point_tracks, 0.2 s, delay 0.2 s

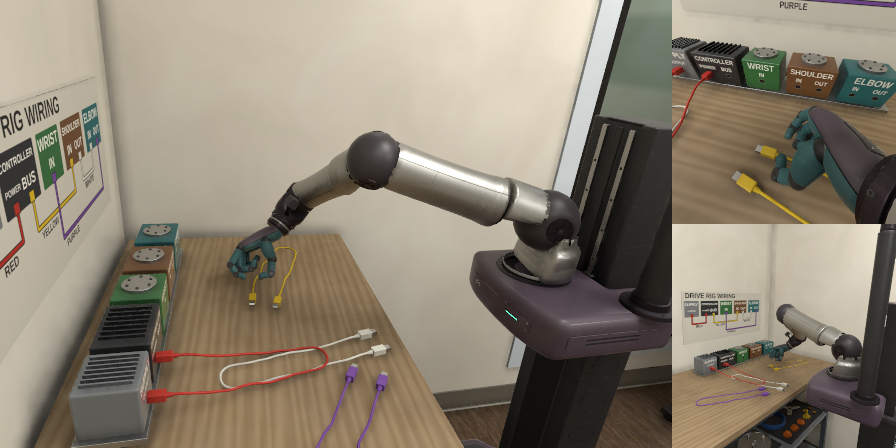R -193 132 1040, 1 98 -19, -99 -2 -14, 15, tips 17 26 106, 17 68 108, 6 44 74, -10 40 66, -22 39 60. Base. Camera 1380, 7 -93 -37
0: (252.7, 228.9, 1.062)
1: (258.8, 280.3, 1.042)
2: (243.5, 280.3, 1.038)
3: (0.017, 0.026, 0.106)
4: (0.017, 0.068, 0.108)
5: (0.006, 0.044, 0.074)
6: (-0.010, 0.040, 0.066)
7: (-0.022, 0.039, 0.060)
base: (0.000, 0.000, 0.000)

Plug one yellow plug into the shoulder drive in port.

0: (251.7, 235.5, 1.059)
1: (258.0, 287.1, 1.038)
2: (242.8, 287.2, 1.033)
3: (0.016, 0.025, 0.107)
4: (0.017, 0.067, 0.108)
7: (-0.021, 0.039, 0.060)
